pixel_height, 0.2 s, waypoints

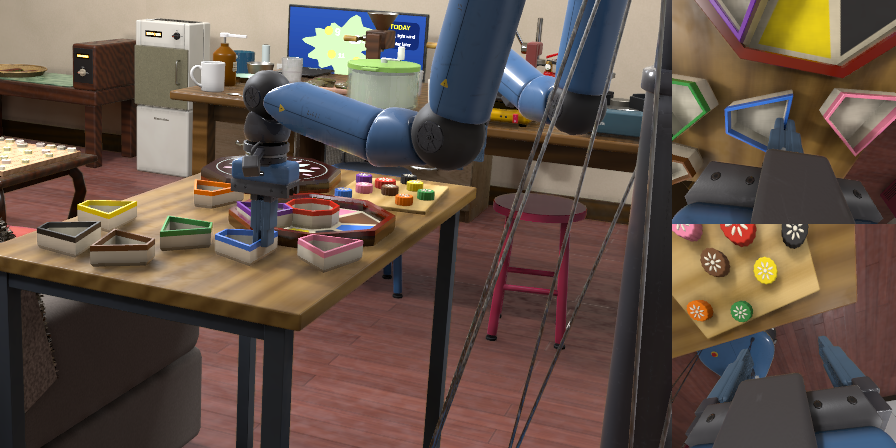R 278 393 1990, 0 100 0, 50 0 87, 94. L -91 445 1543, 0 100 0, 93 0 -36, 3. Base. Camera 480, 1 26 97, 100 -5 0

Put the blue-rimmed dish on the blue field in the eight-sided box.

R466158087 L262235037500500500497
